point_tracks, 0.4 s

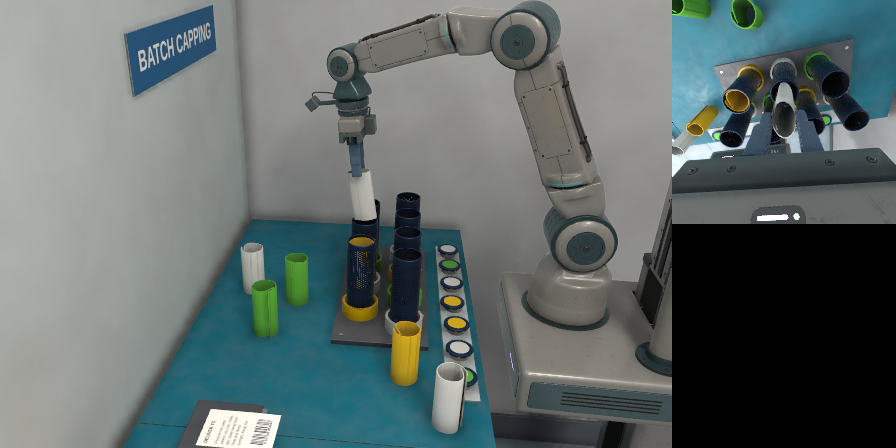R 48 -120 1292, 10 91 41, 20 -42 88, 29. Base. Camera 756, 0 -90 -43
0: (352.3, 112.5, 1.243)
1: (355.3, 171.1, 1.270)
2: (359.2, 163.4, 1.313)
base: (0.000, 0.000, 0.000)

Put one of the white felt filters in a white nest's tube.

0: (353.1, 118.6, 1.248)
1: (354.8, 176.6, 1.277)
2: (358.4, 169.3, 1.318)
